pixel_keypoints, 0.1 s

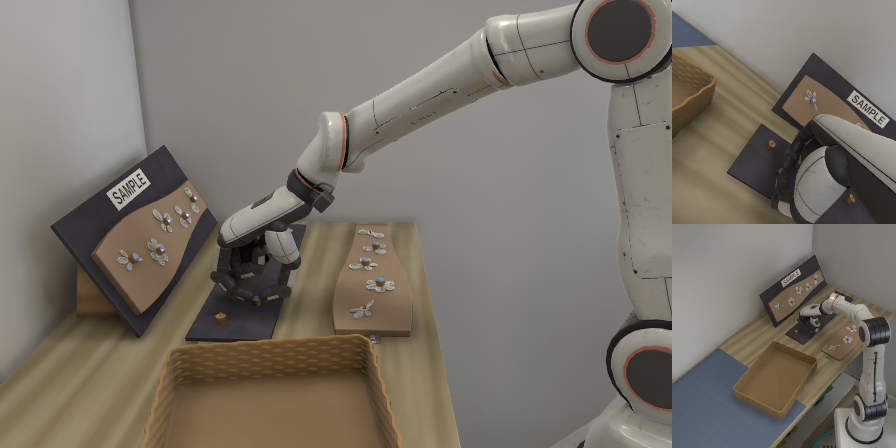R -129 123 973, -1 94 35, -100 -4 8, 0, tips 24 50 155, 26 79 157, 9 63 90, -14 59 81, -31 59 73. Base. Camera 482, -1 -94 -35

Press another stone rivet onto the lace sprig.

R435490492t501507497i501494497m500501499r499502499l501500500
